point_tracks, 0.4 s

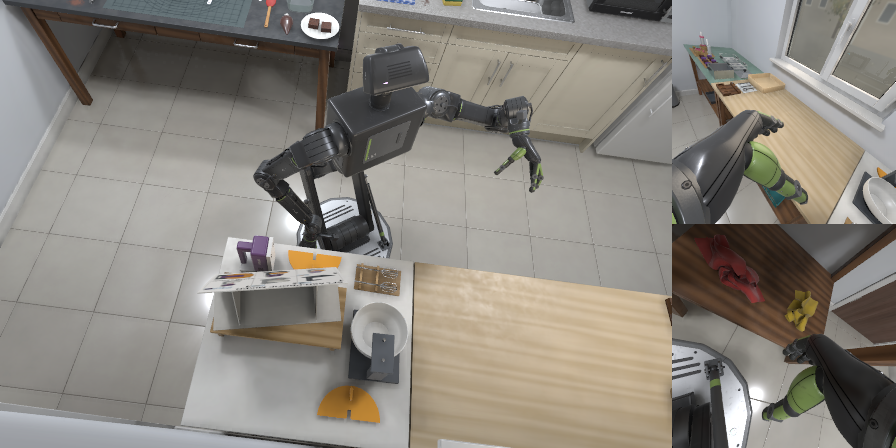R -116 137 1922, -3 16 99, -31 94 -16, 87, tips 15 -5 124, 21 98 126, 4 98 125, -13 98 122, -28 99 105. L 561 -138 1333, -43 88 22, -86 -47 18, 96, tips 15 12 123, 21 -106 124, 4 -106 125, -13 -107 122, -28 -104 102. Base. Camera 2295, 8 -45 -89
0: (308.3, 250.7, 1.804)
1: (313.0, 242.1, 1.931)
2: (305.4, 264.7, 1.914)
3: (0.015, -0.005, 0.124)
4: (0.021, 0.098, 0.126)
5: (0.004, 0.098, 0.125)
6: (-0.013, 0.098, 0.122)
7: (-0.028, 0.099, 0.105)
10: (534.7, 143.8, 1.306)
11: (496.9, 170.7, 1.344)
12: (531.8, 187.4, 1.322)
13: (0.015, 0.012, 0.123)
14: (0.021, -0.106, 0.124)
15: (0.004, -0.106, 0.125)
16: (-0.013, -0.107, 0.122)
17: (-0.028, -0.104, 0.102)
base: (0.000, 0.000, 0.000)

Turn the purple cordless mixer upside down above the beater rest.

0: (308.4, 250.7, 1.804)
1: (313.1, 242.1, 1.931)
2: (305.5, 264.7, 1.913)
4: (0.021, 0.099, 0.125)
5: (0.004, 0.097, 0.125)
6: (-0.012, 0.099, 0.121)
10: (535.0, 144.0, 1.306)
11: (497.2, 170.8, 1.344)
12: (532.0, 187.6, 1.323)
base: (-0.010, -0.055, 0.086)
